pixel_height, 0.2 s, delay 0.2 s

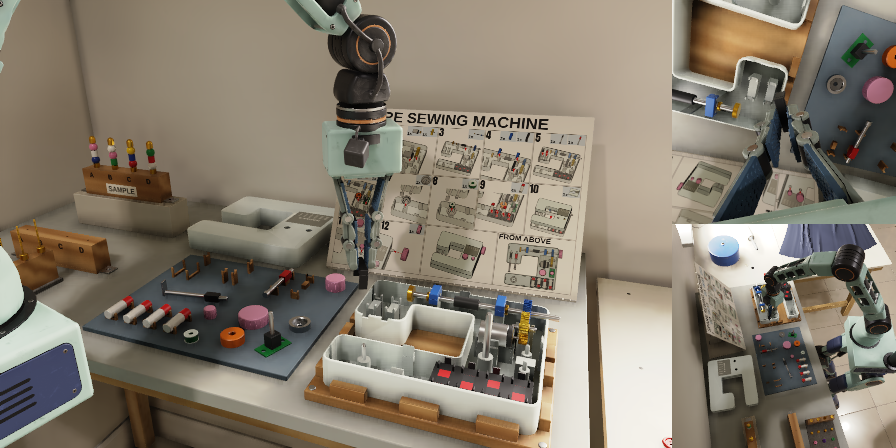R 29 327 709, 0 100 2, -99 0 -15, 11. Base. Camera 449, -1 37 93, 100 2 0

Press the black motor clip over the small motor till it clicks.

R430262131499540499489
